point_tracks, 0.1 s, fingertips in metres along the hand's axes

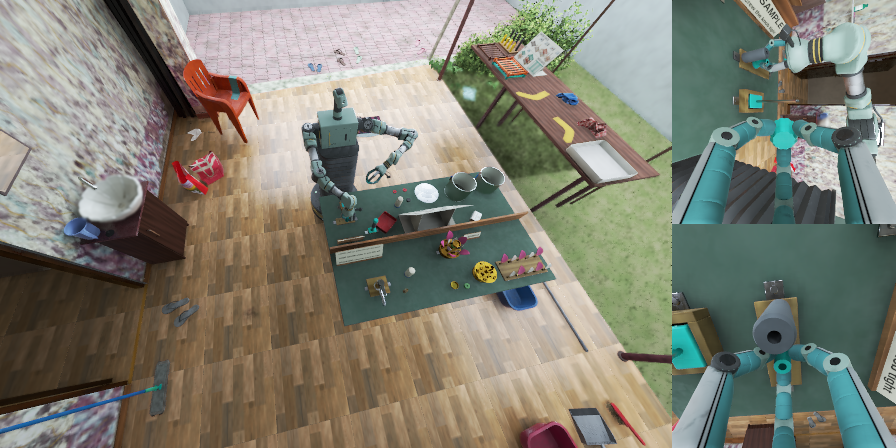R 88 -47 1722, -2 45 89, -42 81 -41, 16, tips 0 -17 147, 13 7 147, -14 8 147. L 248 -323 1671, -74 66 12, -9 8 -99, 24, tips 0 19 145, 17 -9 146, -19 -11 145. Base. Camera 1570, 2 -45 -89
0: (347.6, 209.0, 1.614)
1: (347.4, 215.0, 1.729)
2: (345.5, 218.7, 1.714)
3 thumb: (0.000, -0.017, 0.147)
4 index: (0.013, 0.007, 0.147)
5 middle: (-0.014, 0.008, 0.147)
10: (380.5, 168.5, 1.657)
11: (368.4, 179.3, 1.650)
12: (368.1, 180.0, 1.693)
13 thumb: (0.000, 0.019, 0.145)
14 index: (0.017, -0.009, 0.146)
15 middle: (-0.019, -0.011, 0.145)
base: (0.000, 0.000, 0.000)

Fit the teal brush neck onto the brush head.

0: (347.6, 209.0, 1.615)
1: (347.0, 215.8, 1.726)
2: (346.0, 217.9, 1.718)
3 thumb: (0.000, -0.010, 0.143)
4 index: (0.006, 0.003, 0.142)
5 middle: (-0.006, 0.003, 0.142)
10: (380.5, 168.5, 1.657)
11: (368.4, 179.4, 1.651)
12: (368.1, 180.0, 1.692)
13 thumb: (-0.002, -0.012, 0.126)
14 index: (-0.018, 0.012, 0.115)
15 middle: (0.019, 0.011, 0.114)
